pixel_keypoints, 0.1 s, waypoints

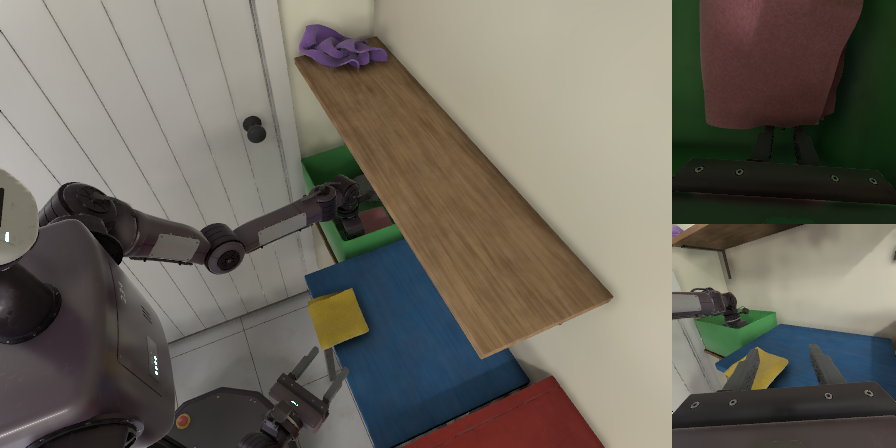R -16 283 871, 58 -61 55, 82 43 -38, 64. L 49 48 1288, 13 66 74, 37 66 -65, 24. Base. Camera 1800, -5 -61 -79

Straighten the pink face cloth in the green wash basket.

R454781500 L511482500517528502513517497 B500501500
